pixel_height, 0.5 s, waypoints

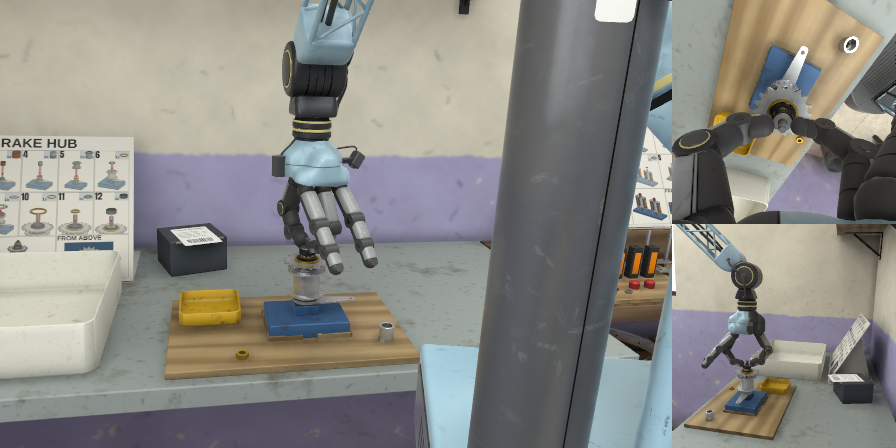R -31 304 926, 0 100 -1, 56 -1 -83, 17, tips 0 -23 159, 30 124 157, 0 18 161, -30 125 157. Camera 453, 1 27 96, 100 -4 0

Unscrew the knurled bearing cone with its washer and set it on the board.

R308247148500469500484t500524484i500493506m500463471r500491507
